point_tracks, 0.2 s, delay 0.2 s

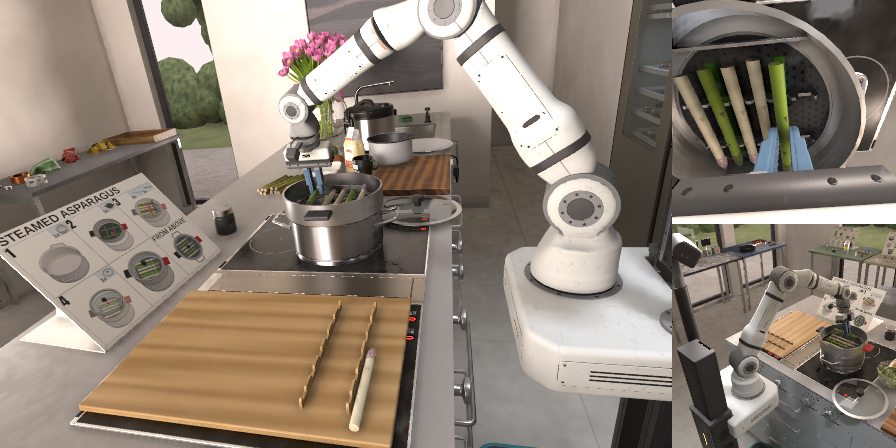R -48 -90 1075, 17 79 59, -97 2 25, 12. Base. Camera 1419, -11 -91 -39
0: (306.3, 145.0, 1.005)
1: (322.2, 187.4, 1.071)
2: (310.0, 187.9, 1.079)
base: (0.000, 0.000, 0.000)

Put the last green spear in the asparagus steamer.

0: (308.2, 155.3, 1.015)
1: (326.5, 196.6, 1.079)
2: (308.9, 197.2, 1.091)
